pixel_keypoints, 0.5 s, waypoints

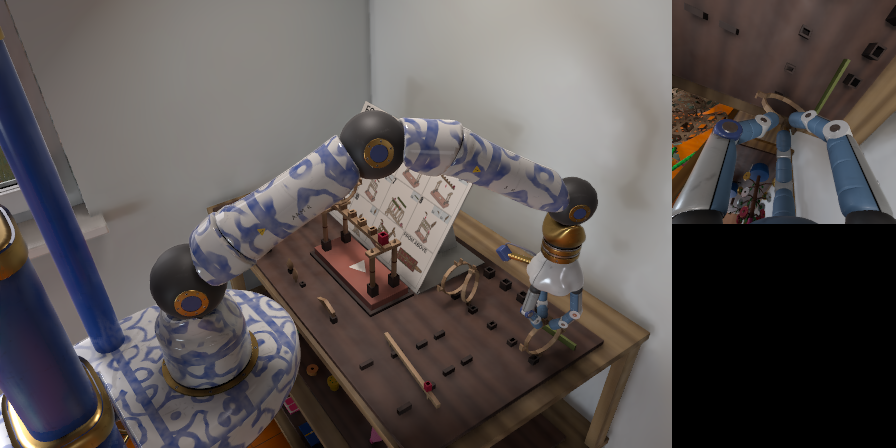R 377 170 967, 6 82 57, 91 -29 31, 15, tips 0 -16 146, 13 8 147, -14 8 147. Base. Camera 833, -6 -82 -57

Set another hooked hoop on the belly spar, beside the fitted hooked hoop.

R718563501702642503711636498t500509500i491495500m508496500 B500499500
